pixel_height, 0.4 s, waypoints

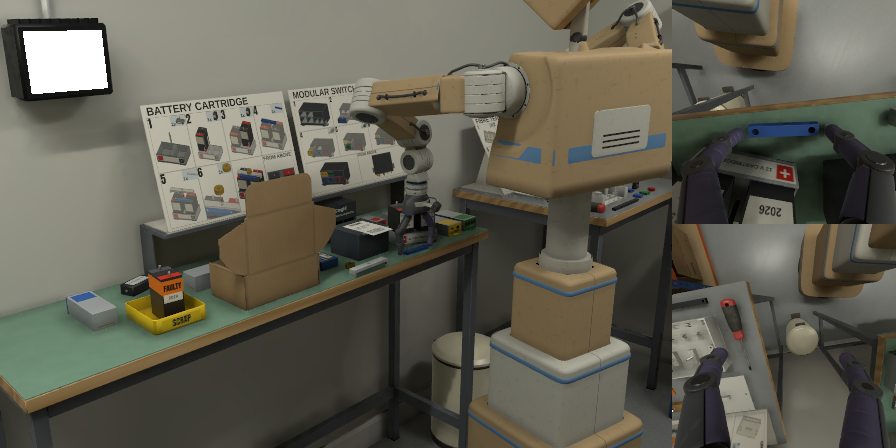R 703 425 2075, 0 100 0, -85 0 -52, 126, tips 0 -74 146, 0 74 147. L 206 585 1760, 0 100 0, -77 0 -63, 94, tips 0 56 146, 0 -55 147. Base. Camera 602, -1 28 96, 100 2 0

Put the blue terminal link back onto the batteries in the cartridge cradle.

R564161177 L415246013500500500501t500500500
